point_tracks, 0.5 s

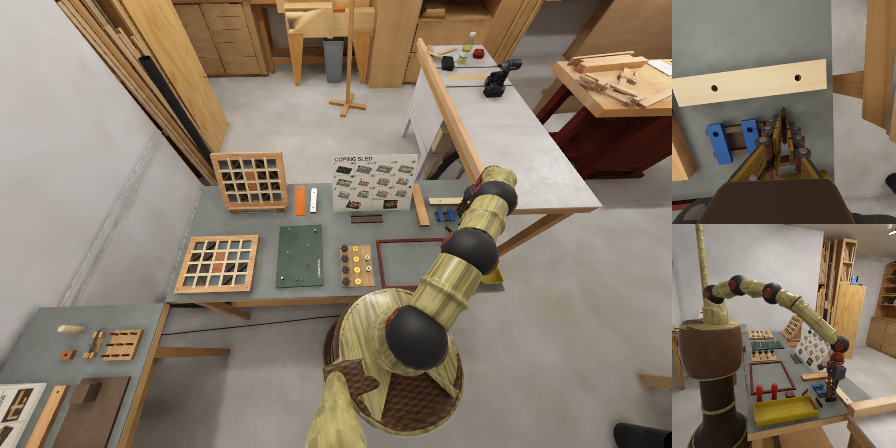R 672 -72 1199, 1 49 87, 100 5 -4, 8. Base. Camera 1892, 0 -49 -87
0: (472.3, 196.2, 1.094)
1: (458.0, 209.5, 1.199)
2: (463.2, 209.7, 1.198)
base: (0.000, 0.000, 0.000)

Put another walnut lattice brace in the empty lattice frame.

0: (474.6, 193.8, 1.077)
1: (460.5, 207.5, 1.182)
2: (464.4, 207.7, 1.181)
